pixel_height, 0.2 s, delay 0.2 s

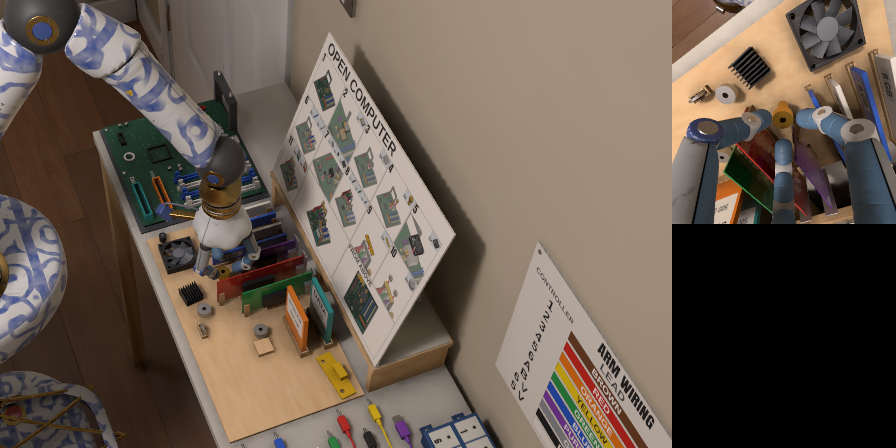R -90 1454 1054, 0 100 0, 59 0 80, 28, tips 0 -22 146, 19 11 146, -19 10 146. Base. Camera 1516, 5 78 62, 100 -6 0

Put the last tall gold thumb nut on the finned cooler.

R222269045500499500501t500501500i500500500m501500500 B500500500
